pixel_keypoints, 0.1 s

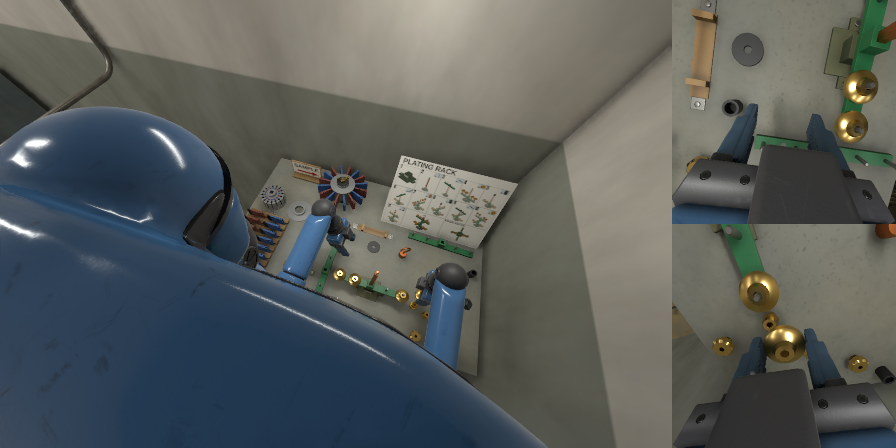R 298 243 783, 1 48 88, 43 -79 43, 47. L 46 82 875, 38 55 74, -33 83 -45, 60. Base. Camera 1751, 0 -48 -88

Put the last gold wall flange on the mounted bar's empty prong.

R580585500567610503572587498 L498493550511532535516506534 B500500500
